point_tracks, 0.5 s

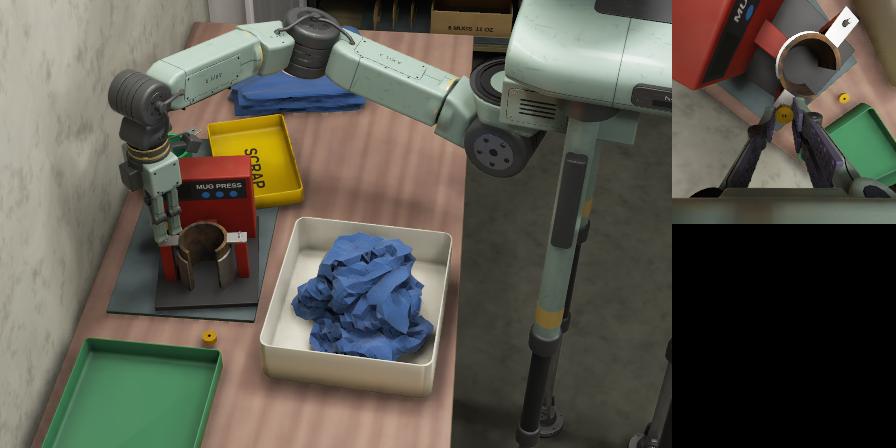R -277 -2 1781, 2 73 68, 62 52 -59, 21. Base. Camera 1354, -2 -73 -68
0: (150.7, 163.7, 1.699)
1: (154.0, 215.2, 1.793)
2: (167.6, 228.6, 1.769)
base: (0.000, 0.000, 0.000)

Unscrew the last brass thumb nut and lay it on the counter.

0: (149.2, 185.7, 1.676)
1: (160.2, 236.6, 1.769)
2: (158.6, 250.4, 1.746)
